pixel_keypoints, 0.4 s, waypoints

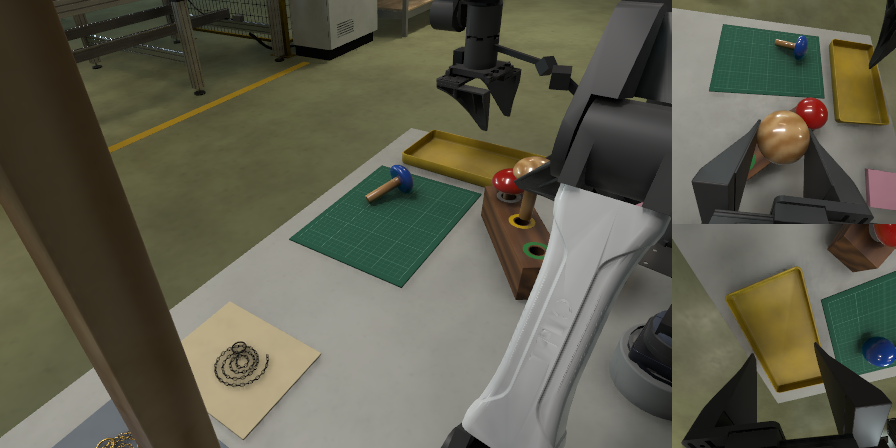R 298 -198 871, 9 81 58, -72 46 -52, 75. L 276 -72 657, -44 35 83, 70 -44 56, 58. Camera 485, -6 -81 -58

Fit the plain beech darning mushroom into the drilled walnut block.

R666241500 L769366512702417506680445515
